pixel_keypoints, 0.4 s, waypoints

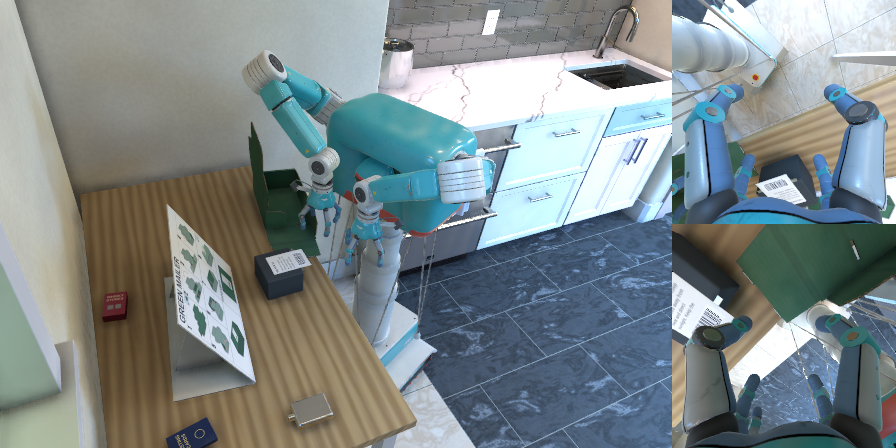R -50 -3 1516, -8 78 62, 91 -19 36, 90, tips 0 -52 123, 51 0 123, 0 51 123, -52 0 123. L 79 81 1426, -5 78 62, 69 47 -55, 109, tips 0 62 123, 61 0 123, 0 -61 123, -62 0 123. Base. Camera 1870, 7 -78 -62

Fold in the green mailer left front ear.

R485447501465502500500491501t500500500i500500500m500501500r500500499 L530491500544559499510523502t500501500i501500500m500500500r500500500 B436517364
